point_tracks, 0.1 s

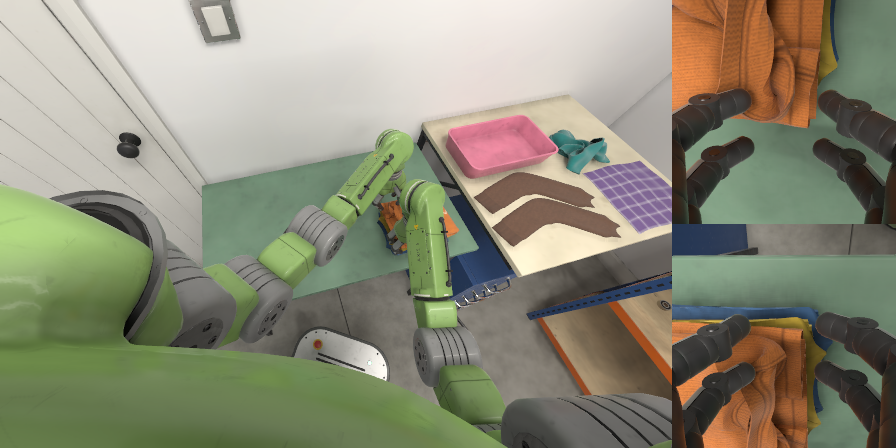R 218 58 767, 12 45 89, -95 30 -2, 41, tips 18 -28 146, 18 28 146, -18 29 147, -18 -29 147. L 176 -79 844, 12 45 88, -95 31 -2, 42, tips 19 29 147, 18 -29 146, -18 -29 147, -18 29 146. Base. Camera 1567, 0 -49 -87
0: (411.8, 224.8, 0.661)
1: (415.3, 239.0, 0.768)
2: (396.5, 244.9, 0.767)
3: (0.018, -0.028, 0.146)
4: (0.018, 0.028, 0.146)
5: (-0.018, 0.029, 0.147)
6: (-0.018, -0.029, 0.147)
10: (389.2, 178.2, 0.738)
11: (378.2, 202.5, 0.844)
12: (395.4, 196.9, 0.845)
13: (0.019, 0.029, 0.147)
14: (0.018, -0.029, 0.146)
15: (-0.018, -0.029, 0.147)
16: (-0.018, 0.029, 0.146)
base: (0.000, 0.000, 0.000)

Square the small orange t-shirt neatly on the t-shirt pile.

0: (412.1, 224.5, 0.661)
1: (414.2, 239.5, 0.768)
2: (395.6, 245.1, 0.765)
3: (0.018, -0.029, 0.146)
4: (0.018, 0.028, 0.147)
10: (389.6, 177.9, 0.738)
11: (377.3, 202.6, 0.842)
12: (394.5, 197.4, 0.845)
13: (0.019, 0.030, 0.147)
15: (-0.018, -0.029, 0.146)
